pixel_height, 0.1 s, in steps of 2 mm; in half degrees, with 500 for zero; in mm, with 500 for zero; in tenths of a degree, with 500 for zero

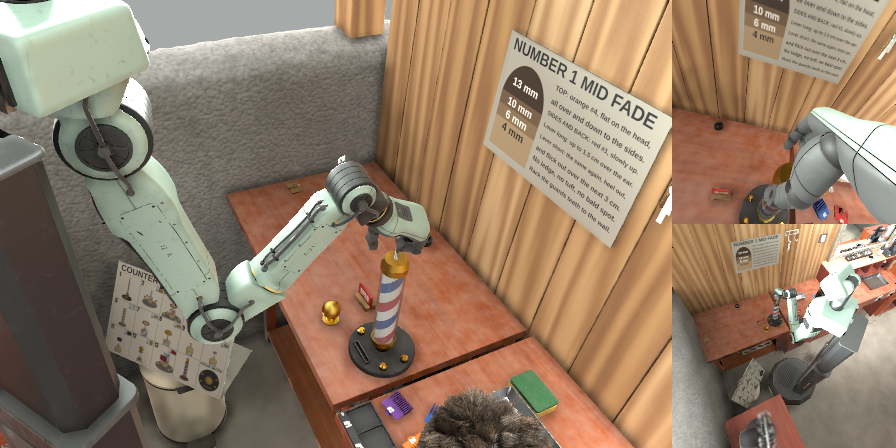R 157 749 848, -5 95 31, 98 0 17, 44, tips 19 12 149, 19 99 150, 8 52 89, -13 48 79. Base. Camera 1836, 3 64 77, 100 -5 0

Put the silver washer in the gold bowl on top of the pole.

R392229551500500500501t500500500i500500500m500500500r500501500 B500500500
